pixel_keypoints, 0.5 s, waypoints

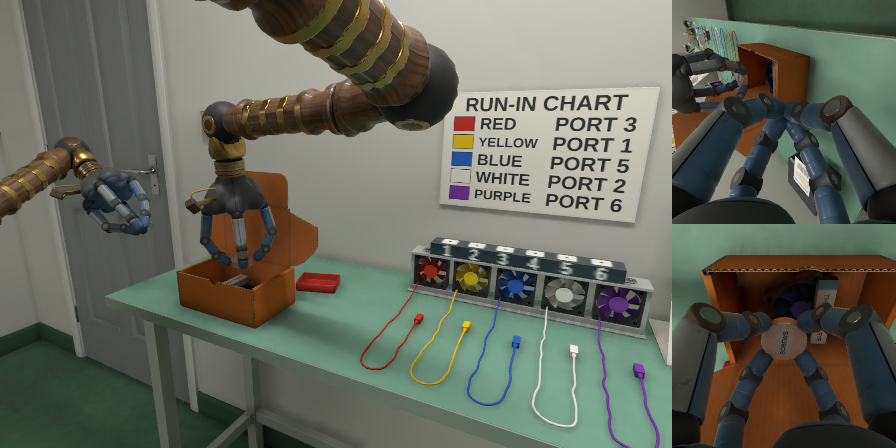R -204 69 887, 5 94 33, -27 -30 91, 44, tips 0 -32 178, 33 0 178, 0 32 179, -32 -1 178. L -467 3 967, 72 65 -24, -70 67 -26, 1, tips 0 12 178, 13 2 179, 0 -8 178, -13 2 179. Base. Camera 416, 0 -97 -25

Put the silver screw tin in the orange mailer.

R401479510409563518407550502t499507497i491501497m500488495r509501496 L274453499301504501306498499t500498498i495500497m501504498r504501498 B500500500
